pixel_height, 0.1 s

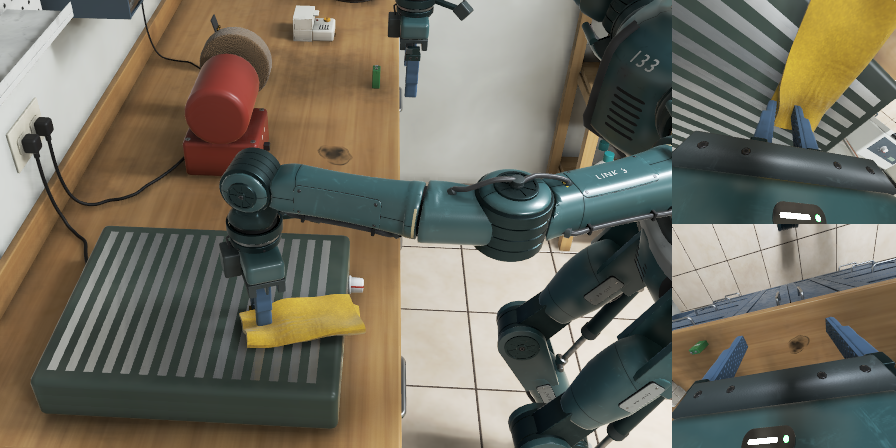R 138 646 1255, 0 100 0, -6 0 -100, 110. L -99 723 729, 0 100 -1, 30 -1 -95, 22. Camera 818, 0 62 78, 100 0 0

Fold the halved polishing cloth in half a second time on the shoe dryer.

R409074171 L260308095517500505497
